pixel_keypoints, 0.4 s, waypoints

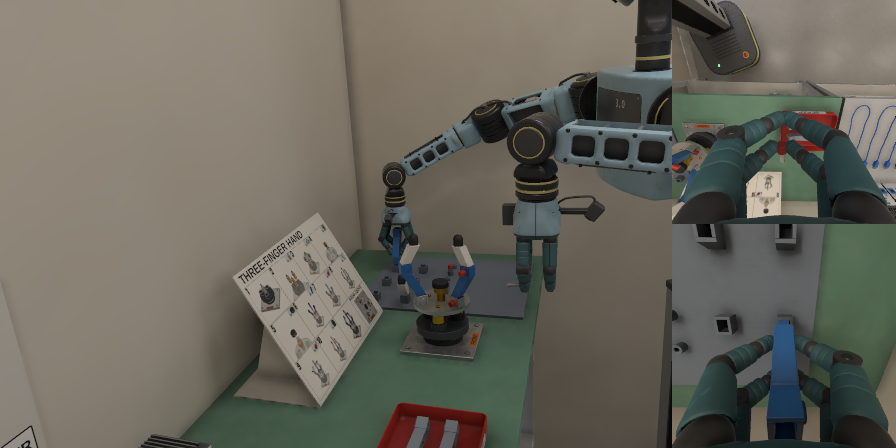R 182 73 1770, 8 96 28, -94 -2 35, 15, tips 19 -15 130, 19 16 131, -19 7 128, -19 -4 127. L 308 88 923, 10 95 29, -35 31 -89, 0, tips 19 5 130, 19 -5 130, -19 -14 131, -19 9 131. Base. Camera 674, -10 -95 -29

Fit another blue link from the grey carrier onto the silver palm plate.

R570451412576516415569515412t500513495i500480491m500490495r500509495 L698472500699588498699579502t500490495i500515491m500519491r500480490 B500500500
